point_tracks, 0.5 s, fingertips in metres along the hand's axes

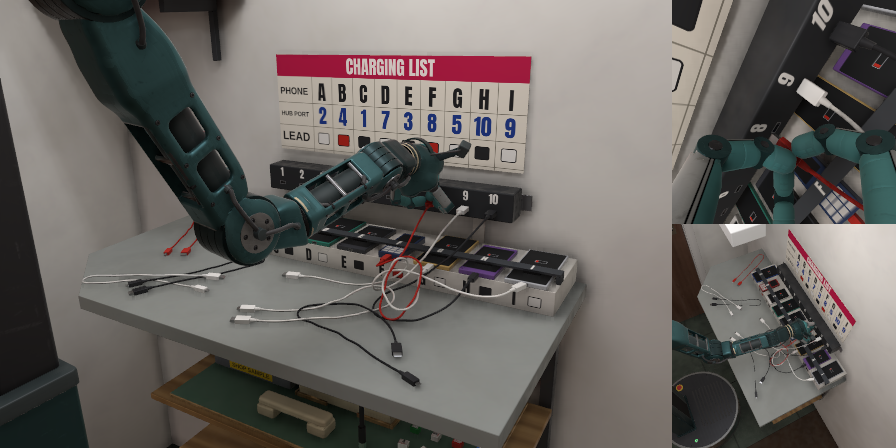R 184 -45 1165, 41 45 79, -36 88 -32, 8, tips 0 2 129, 14 8 136, -16 9 136. Base. Camera 491, -3 -94 -33
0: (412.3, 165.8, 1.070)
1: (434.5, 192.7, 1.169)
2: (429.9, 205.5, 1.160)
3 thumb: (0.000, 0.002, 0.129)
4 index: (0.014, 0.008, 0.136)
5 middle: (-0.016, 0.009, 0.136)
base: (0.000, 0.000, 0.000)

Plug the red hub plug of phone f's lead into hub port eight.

0: (411.9, 177.7, 1.078)
1: (433.7, 205.5, 1.175)
2: (430.5, 214.6, 1.169)
4 index: (-0.002, -0.001, 0.122)
5 middle: (0.002, -0.001, 0.122)
